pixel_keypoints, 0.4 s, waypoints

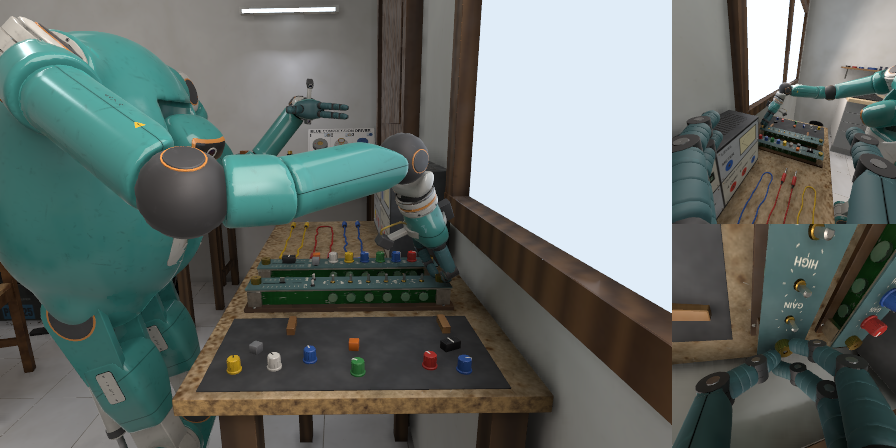R 184 83 697, 39 75 54, -26 -48 84, 0, tips 0 -12 142, 12 13 145, -12 -6 141. L -48 -297 1061, 28 30 -91, -96 4 -28, 126, tips 0 75 145, 12 -74 147, -12 -74 147. Base. Camera 314, -2 -97 -25

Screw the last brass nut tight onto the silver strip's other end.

R573490539604578502603568502t500518491i500481492m500491494 L471328500 B500500500
